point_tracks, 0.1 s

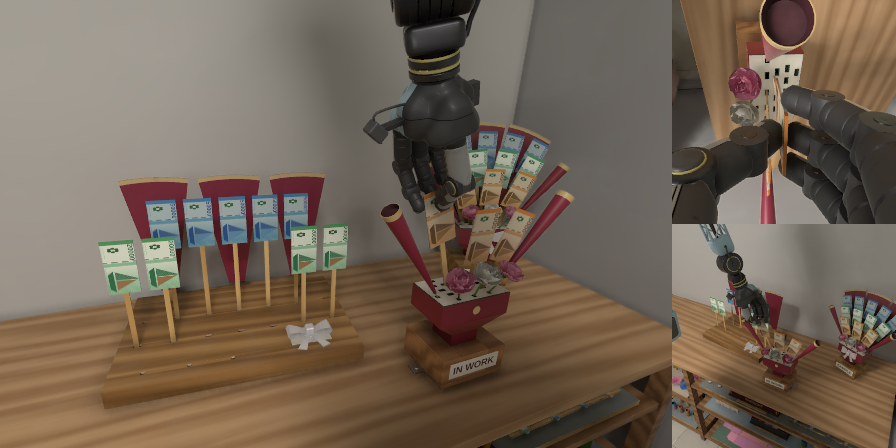R 154 -45 549, 20 77 61, -39 -50 77, 0, tips 0 -11 175, 30 6 178, 0 9 178, -30 7 177. Base. Camera 490, 3 -94 -33
0: (434.5, 118.2, 0.477)
1: (441.1, 196.4, 0.542)
2: (433.1, 190.5, 0.557)
3: (0.000, -0.011, 0.175)
4: (0.030, 0.006, 0.178)
5: (0.000, 0.009, 0.178)
6: (-0.030, 0.007, 0.177)
base: (0.000, 0.000, 0.000)

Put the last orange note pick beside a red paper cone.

0: (436.9, 120.6, 0.475)
1: (443.3, 198.8, 0.540)
2: (435.2, 192.9, 0.555)
3: (0.000, 0.002, 0.168)
4: (0.030, -0.001, 0.175)
5: (0.000, 0.001, 0.175)
6: (-0.030, 0.000, 0.175)
